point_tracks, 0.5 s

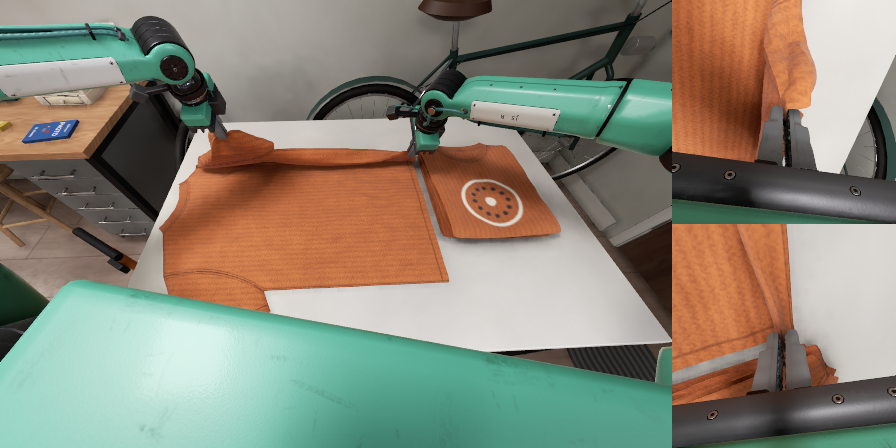R 219 -209 697, -1 26 96, -4 -96 26, 4. L -283 -226 595, -2 26 96, -6 -96 26, 4. Base. Head 10 56. Camera 526, 0 -56 -83
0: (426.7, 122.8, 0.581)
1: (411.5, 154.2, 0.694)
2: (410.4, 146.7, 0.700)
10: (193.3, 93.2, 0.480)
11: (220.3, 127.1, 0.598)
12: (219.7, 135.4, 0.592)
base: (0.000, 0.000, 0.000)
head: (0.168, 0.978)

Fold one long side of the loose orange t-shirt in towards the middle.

0: (429.1, 131.6, 0.571)
1: (412.6, 158.5, 0.687)
2: (411.8, 151.6, 0.691)
10: (189.1, 115.4, 0.460)
11: (217.8, 142.6, 0.580)
12: (217.5, 150.6, 0.576)
head: (0.167, 0.978)
